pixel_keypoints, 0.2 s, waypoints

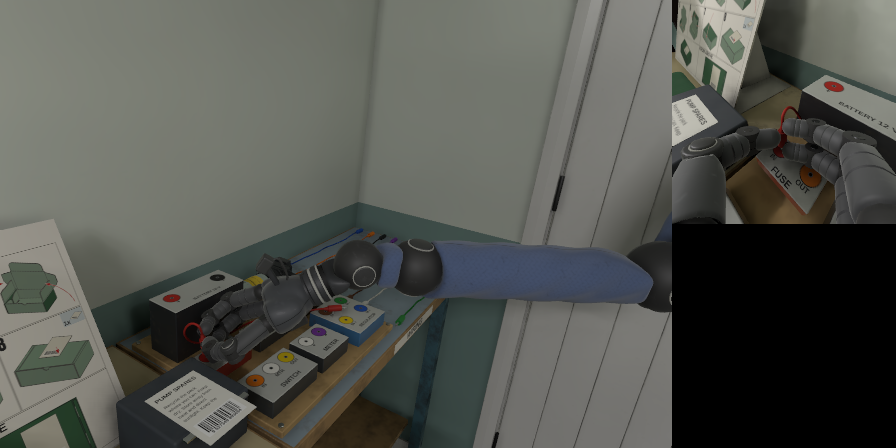R -201 180 700, -89 45 0, -17 -34 92, 2, tips 0 -16 160, 15 8 161, -15 9 159. Base. Camera 1304, 8 -94 -33

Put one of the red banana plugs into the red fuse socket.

R442624504373681508374671502t500507496i500495497m500498499 B500500500
